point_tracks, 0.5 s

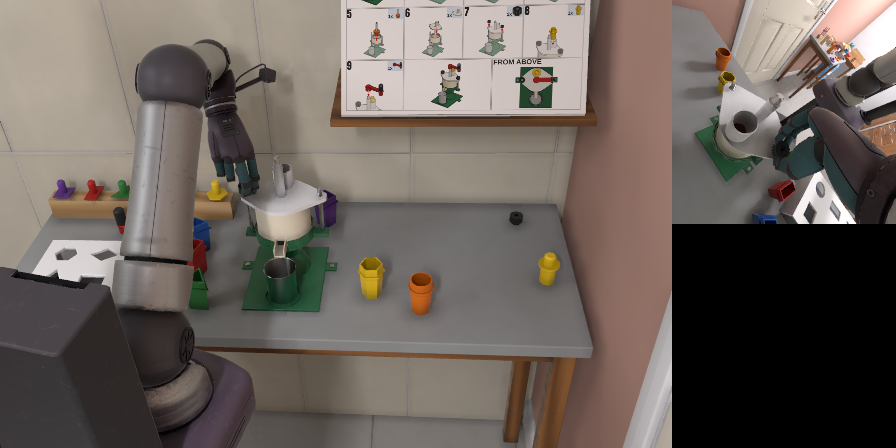R -169 -74 1346, 5 80 60, 34 55 -76, 20, tips 13 28 124, 24 62 125, 7 65 125, -10 43 56, -22 42 51. Base. Camera 952, -5 -79 -61
0: (236.7, 127.5, 1.274)
1: (242.6, 178.2, 1.362)
2: (247.9, 189.0, 1.331)
3: (0.013, 0.028, 0.124)
4: (0.024, 0.062, 0.125)
5: (0.007, 0.065, 0.125)
6: (-0.010, 0.043, 0.056)
7: (-0.022, 0.042, 0.051)
base: (0.000, 0.000, 0.000)

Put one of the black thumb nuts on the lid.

0: (236.3, 128.3, 1.274)
1: (234.3, 181.1, 1.357)
2: (255.7, 187.4, 1.336)
3: (0.013, 0.023, 0.124)
4: (0.024, 0.067, 0.125)
5: (0.007, 0.068, 0.125)
6: (-0.011, 0.043, 0.055)
